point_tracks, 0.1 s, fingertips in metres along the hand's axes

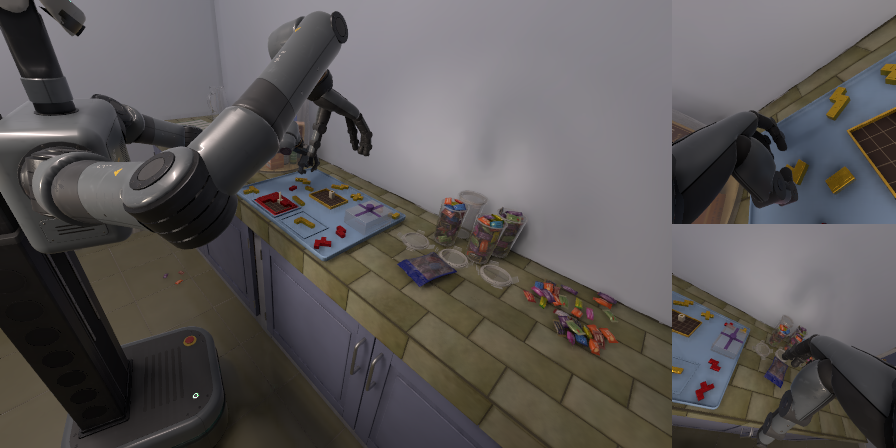R 1 -169 681, -7 84 54, 90 -19 40, 96, tips 17 -11 123, 29 104 124, 6 105 125, -18 105 121. L -122 -223 1314, -9 83 54, -59 40 -71, 13, tips 17 -25 108, 26 -66 109, 6 -44 75, -13 -40 67. Base. Camera 1345, 8 -84 -54
0: (339.6, 90.2, 0.615)
1: (311.4, 150.0, 0.657)
2: (357.8, 145.5, 0.704)
3 thumb: (0.017, -0.011, 0.123)
4 index: (0.029, 0.104, 0.124)
5 middle: (0.006, 0.105, 0.125)
6 ring: (-0.018, 0.105, 0.121)
10: (307.9, 144.4, 1.248)
11: (304.2, 172.5, 1.302)
12: (309.2, 170.4, 1.325)
13 thumb: (0.017, -0.025, 0.108)
14 index: (0.026, -0.066, 0.109)
15 middle: (0.006, -0.044, 0.075)
16 ring: (-0.013, -0.040, 0.067)
base: (0.000, 0.000, 0.000)

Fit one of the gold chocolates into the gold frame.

0: (339.8, 90.3, 0.615)
1: (311.6, 150.1, 0.657)
2: (357.9, 145.6, 0.704)
5 middle: (0.006, 0.104, 0.125)
10: (308.1, 144.6, 1.248)
11: (305.6, 172.9, 1.301)
12: (308.5, 170.4, 1.326)
13 thumb: (0.017, -0.025, 0.107)
14 index: (0.026, -0.064, 0.108)
15 middle: (0.006, -0.044, 0.074)
16 ring: (-0.013, -0.040, 0.066)
